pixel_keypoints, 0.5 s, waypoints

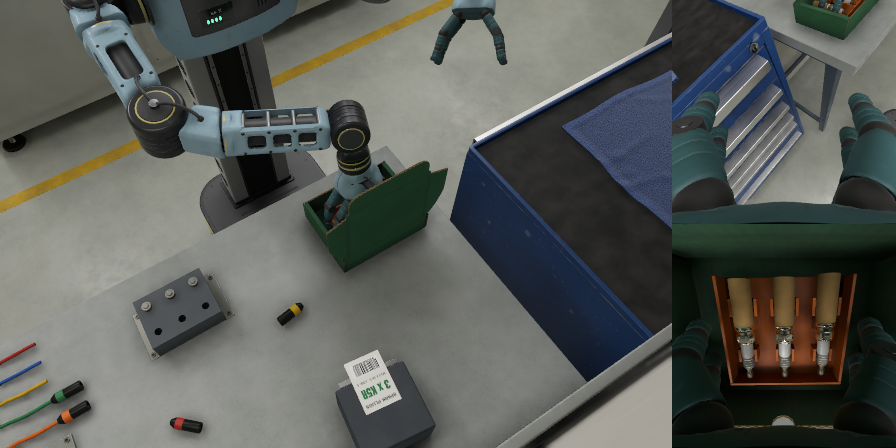R 54 -19 1070, 15 65 75, -85 47 -23, 112, tips 19 -72 128, 19 73 128, -19 73 127, -19 -72 128. L 273 -343 1117, -7 99 12, -92 -11 38, 112, tips 19 66 131, 19 -66 131, -19 -66 131, -19 66 131. Base. Camera 935, -5 -51 -86

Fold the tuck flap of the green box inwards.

R518398467554445470497492469t500499500i500499500m500499500r500500500 L637159500
